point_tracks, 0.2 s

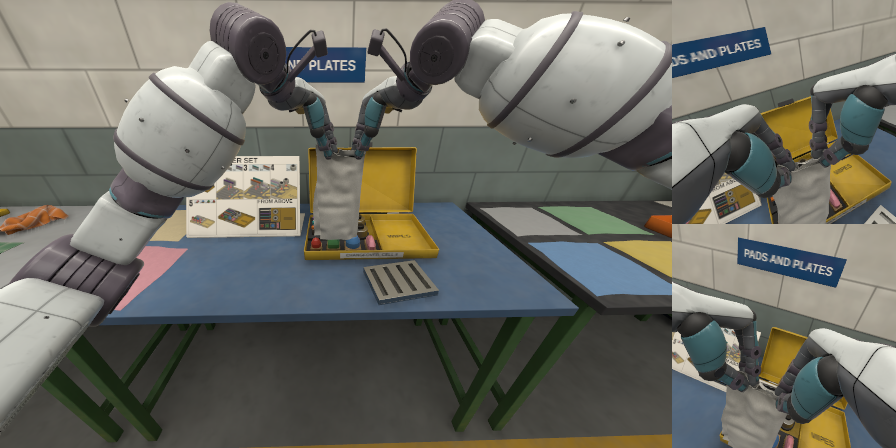R 52 -182 542, -37 73 58, -7 -64 77, 0, tips 18 42 153, 27 56 152, 6 60 153. L -17 -181 542, 37 73 57, -8 64 -76, 0, tips 18 -45 152, 31 -57 153, 5 -60 154. Base. Camera 1301, 0 -88 -48
0: (381.2, 94.1, 0.473)
1: (357.4, 148.7, 0.534)
2: (356.2, 145.5, 0.550)
3: (0.018, 0.042, 0.153)
4: (0.027, 0.056, 0.152)
5: (0.006, 0.060, 0.153)
10: (305.6, 94.8, 0.473)
11: (327.5, 149.3, 0.534)
12: (328.4, 146.1, 0.549)
13: (0.018, -0.045, 0.152)
14: (0.031, -0.057, 0.153)
15: (0.005, -0.060, 0.154)
base: (0.000, 0.000, 0.000)

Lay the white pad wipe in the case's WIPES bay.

0: (381.3, 94.1, 0.473)
1: (357.6, 148.7, 0.534)
2: (356.4, 145.5, 0.550)
3: (0.025, 0.068, 0.143)
4: (0.029, 0.044, 0.147)
5: (0.006, 0.054, 0.149)
10: (305.2, 94.8, 0.472)
11: (327.2, 149.3, 0.534)
12: (328.0, 146.1, 0.549)
13: (0.024, -0.070, 0.143)
14: (0.028, -0.043, 0.146)
15: (0.007, -0.051, 0.150)
base: (0.011, -0.035, 0.000)
